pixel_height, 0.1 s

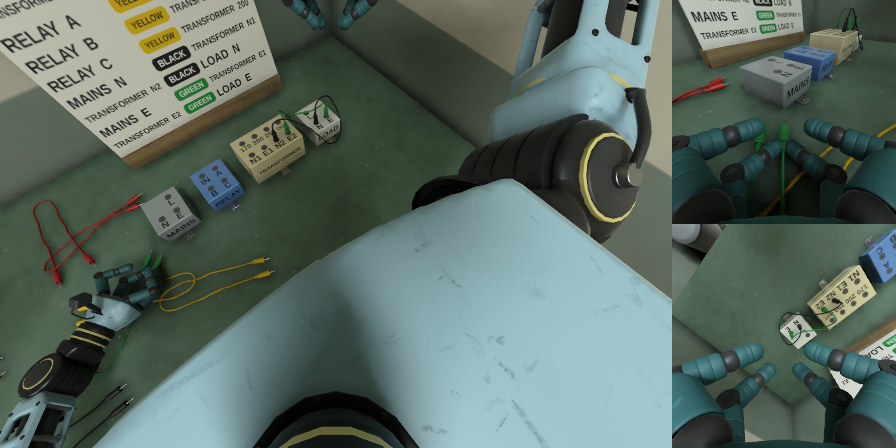R -8 266 467, 1 100 0, -100 1 5, 33, tips 19 -24 109, 19 24 109, -19 17 131, -19 -17 131. L -424 567 124, 22 30 93, 97 0 -23, 32, tips 19 24 109, 19 -24 109, -19 -9 129, -19 9 129. Base. Head -40 68. Camera 597, 0 93 38, 100 0 0

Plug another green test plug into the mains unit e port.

R330025331i500500500m500500500r500501499 L134259076483516506500t500500500i500500500m500515492r500485492 B500500500
